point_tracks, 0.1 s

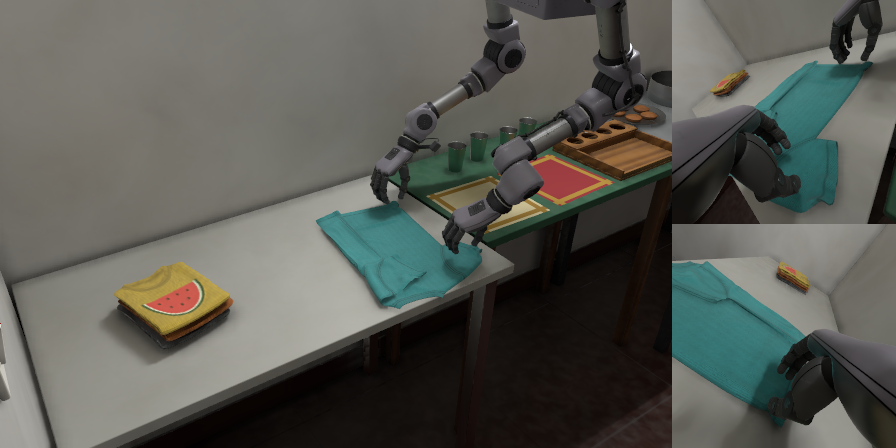R 160 -76 1757, 5 90 43, -88 24 -40, 34, tips 15 22 124, 23 71 125, 5 71 126, -13 72 121, -33 72 109. L 316 43 1550, -1 77 64, 100 1 1, 38, tips 15 -20 124, 23 -73 125, 5 -74 126, -13 -73 122, -34 -74 109. Base. Camera 1703, -2 -85 -52
0: (391.8, 155.3, 1.706)
1: (400.3, 193.7, 1.768)
2: (384.0, 198.0, 1.746)
3: (0.015, 0.022, 0.124)
4: (0.023, 0.071, 0.125)
5: (0.005, 0.071, 0.126)
6: (-0.013, 0.072, 0.121)
7: (-0.033, 0.072, 0.109)
10: (469.9, 202.2, 1.474)
11: (474.5, 240.5, 1.550)
12: (451.0, 240.4, 1.550)
13: (0.015, -0.020, 0.124)
14: (0.023, -0.073, 0.125)
15: (0.005, -0.074, 0.126)
16: (-0.013, -0.073, 0.122)
17: (-0.034, -0.074, 0.109)
base: (0.000, 0.000, 0.000)

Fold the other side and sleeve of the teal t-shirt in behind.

0: (394.7, 155.6, 1.708)
1: (402.7, 193.9, 1.771)
2: (386.4, 198.1, 1.749)
3: (0.014, 0.022, 0.124)
4: (0.022, 0.072, 0.126)
7: (-0.034, 0.072, 0.109)
10: (477.5, 201.5, 1.485)
11: (481.6, 240.4, 1.560)
12: (458.0, 239.7, 1.561)
13: (0.015, -0.019, 0.124)
16: (-0.014, -0.073, 0.122)
17: (-0.033, -0.073, 0.109)
